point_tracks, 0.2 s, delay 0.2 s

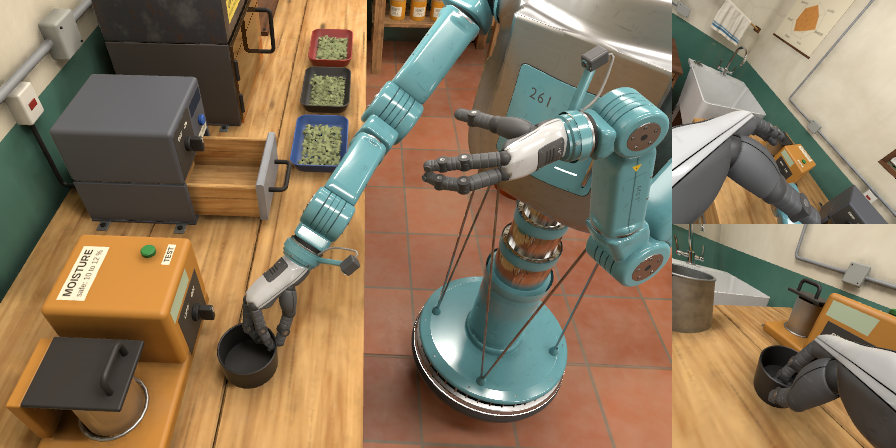R -101 187 810, 1 93 38, -92 16 -36, 1, tips 16 38 125, 21 53 126, 4 55 126. L 145 -106 643, -87 -21 44, 45 -70 56, 96, tips 15 12 123, 21 -106 124, 4 -106 125. Camera 754, 0 -69 -72
0: (267.8, 272.6, 0.765)
1: (278.5, 337.1, 0.814)
2: (266.1, 340.2, 0.806)
3: (0.016, 0.038, 0.125)
4: (0.021, 0.053, 0.126)
5: (0.004, 0.055, 0.126)
10: (547.0, 154.9, 0.591)
11: (462.0, 114.3, 0.676)
12: (432.7, 169.3, 0.611)
13: (0.015, 0.012, 0.123)
14: (0.021, -0.106, 0.124)
15: (0.004, -0.106, 0.125)

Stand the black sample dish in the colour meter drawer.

0: (267.1, 268.3, 0.758)
1: (277.8, 333.6, 0.806)
2: (265.5, 336.7, 0.799)
3: (0.019, 0.066, 0.112)
4: (0.019, 0.037, 0.117)
5: (0.005, 0.045, 0.121)
10: (546.9, 154.7, 0.591)
11: (461.9, 114.1, 0.675)
12: (432.6, 169.1, 0.611)
